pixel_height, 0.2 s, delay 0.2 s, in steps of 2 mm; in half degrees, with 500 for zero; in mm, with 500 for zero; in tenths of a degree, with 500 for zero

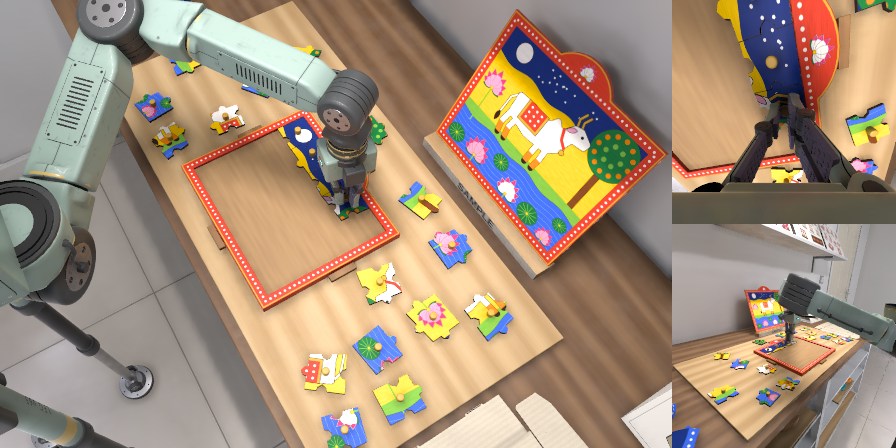R 17 898 542, 0 100 0, 95 0 31, 9. Base. Camera 1764, 0 88 47, 100 0 0

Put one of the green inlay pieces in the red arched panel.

R345194433500500500514 B500500500
